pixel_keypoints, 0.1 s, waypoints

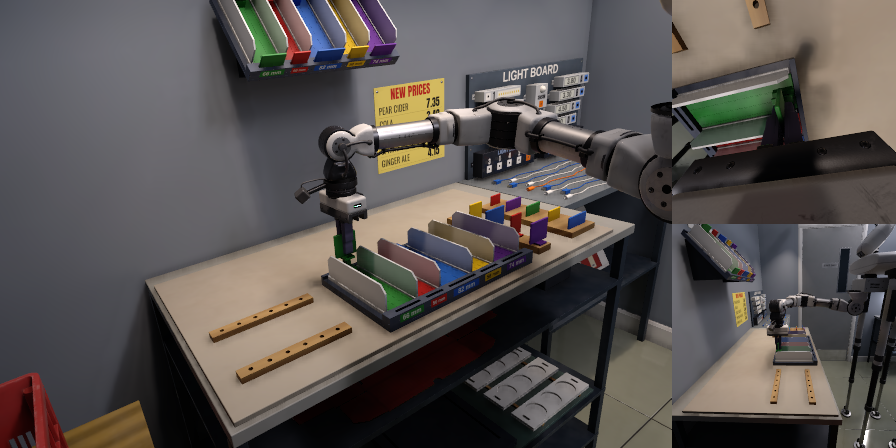R 22 49 954, 9 93 35, -54 -25 80, 4. Base. Camera 484, -9 -93 -36

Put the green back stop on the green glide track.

R504459503511540506507536501 B500499500
